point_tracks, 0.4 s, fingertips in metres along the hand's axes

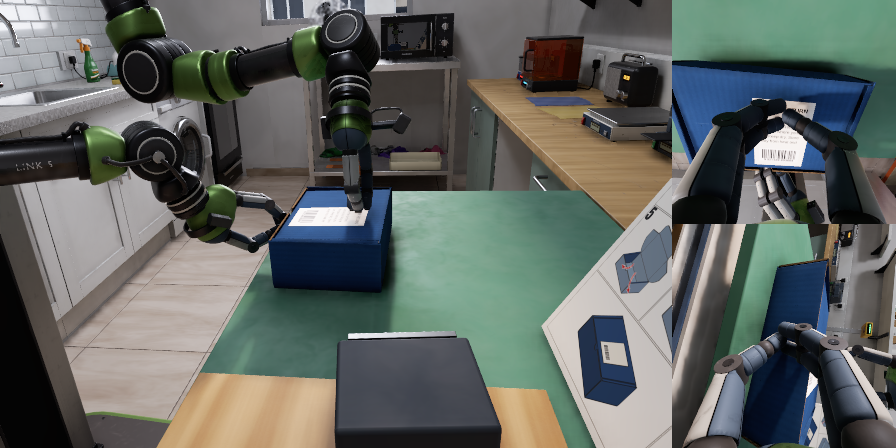R -94 3 796, 80 16 58, 31 -94 -16, 0, tips 0 -6 144, 12 2 146, -12 2 146. L 34 -32 734, 11 92 37, -17 38 -91, 0, tips 0 7 142, 12 -6 144, -12 -6 145. Base. Camera 351, -5 -92 -38
0: (208.6, 212.0, 0.727)
1: (276.1, 230.5, 0.798)
2: (279.7, 219.1, 0.795)
3 thumb: (0.000, -0.006, 0.144)
4 index: (0.012, 0.002, 0.146)
5 middle: (-0.012, 0.002, 0.146)
10: (349.7, 122.5, 0.690)
11: (356.6, 203.9, 0.725)
12: (358.3, 199.4, 0.743)
13 thumb: (0.000, 0.007, 0.142)
14 index: (0.012, -0.006, 0.144)
15 middle: (-0.012, -0.006, 0.145)
base: (0.000, 0.000, 0.000)

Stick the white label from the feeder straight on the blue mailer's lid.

0: (208.4, 212.0, 0.727)
1: (276.0, 230.4, 0.798)
2: (279.5, 219.0, 0.795)
3 thumb: (0.000, -0.005, 0.144)
10: (342.1, 133.1, 0.698)
11: (349.2, 213.9, 0.730)
12: (351.6, 207.7, 0.754)
13 thumb: (0.000, 0.012, 0.146)
14 index: (0.012, -0.011, 0.147)
15 middle: (-0.012, -0.011, 0.147)
